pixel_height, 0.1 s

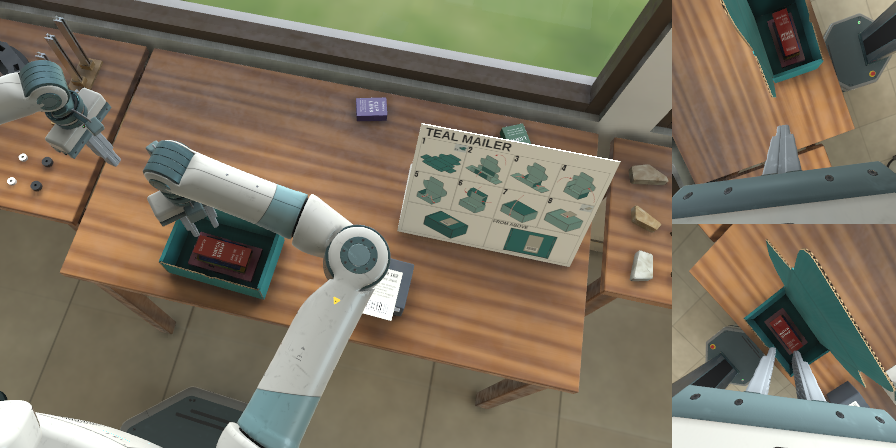R -273 1125 447, 0 100 0, 88 0 48, 31. L -487 1138 606, 11 99 -3, -44 2 -90, 0. Base. Camera 1368, 0 93 37, 100 0 0

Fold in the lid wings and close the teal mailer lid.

R206196296500540500500 L111158230500500500500 B500500500
